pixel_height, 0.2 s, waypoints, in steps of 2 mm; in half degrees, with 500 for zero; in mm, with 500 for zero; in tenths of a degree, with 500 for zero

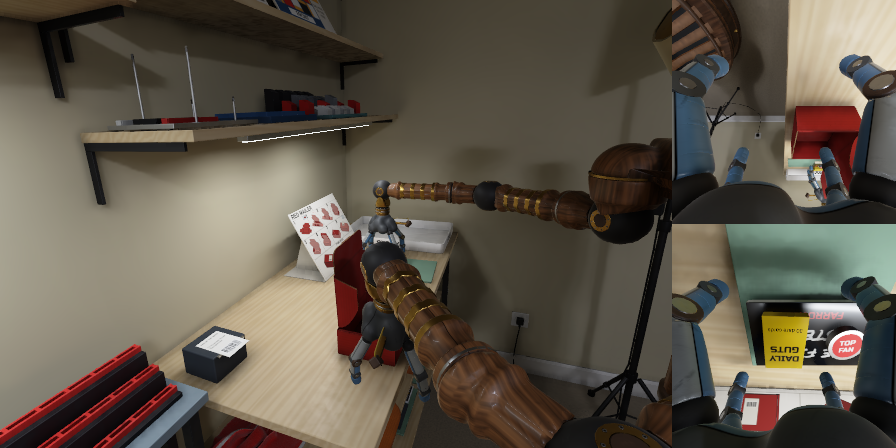R 181 593 1509, 0 100 0, -91 0 -41, 185, tips 0 -101 179, 104 0 178, 0 103 178, -103 0 179. L 115 522 708, 15 93 35, -91 26 -32, 184, tips 0 102 179, 102 0 179, 0 -101 179, -102 0 179. Base. Camera 1439, -1 29 96, 100 4 0

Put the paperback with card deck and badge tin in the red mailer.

R382249432500500500501t500499500i498500501m500500500r501500500 L396354458499499500499t500500500i500500500m500500500r500500500 B500499500
